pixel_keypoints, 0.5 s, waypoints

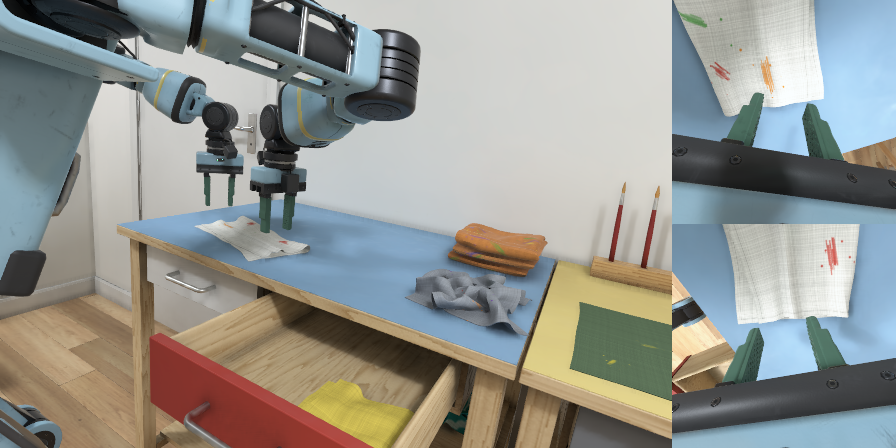R -125 3 849, -9 97 23, 68 -11 72, 48. L -298 -59 1031, -9 97 23, -94 0 -33, 44. Base. Camera 1058, 9 -97 -23

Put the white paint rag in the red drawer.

R448410525432497519456491530 L380391485365464474394463494 B500500500
